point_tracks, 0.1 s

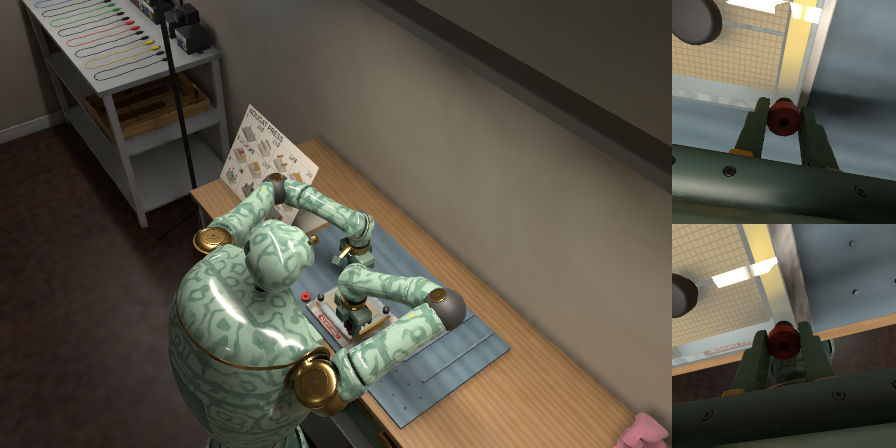R 43 289 1682, -2 70 72, 55 61 -57, 29. L 58 152 1818, -2 70 71, -56 -60 57, 29. Base. Camera 2354, 2 -70 -71
0: (352.4, 300.9, 1.596)
1: (345.5, 321.1, 1.696)
2: (355.5, 333.5, 1.668)
10: (356.1, 246.9, 1.732)
11: (349.6, 268.6, 1.832)
12: (359.0, 279.2, 1.804)
base: (0.000, 0.000, 0.000)

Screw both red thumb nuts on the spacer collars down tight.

0: (352.5, 300.7, 1.596)
1: (346.2, 318.9, 1.700)
2: (355.1, 335.2, 1.663)
10: (356.1, 246.9, 1.731)
11: (350.2, 266.9, 1.835)
12: (358.5, 280.9, 1.798)
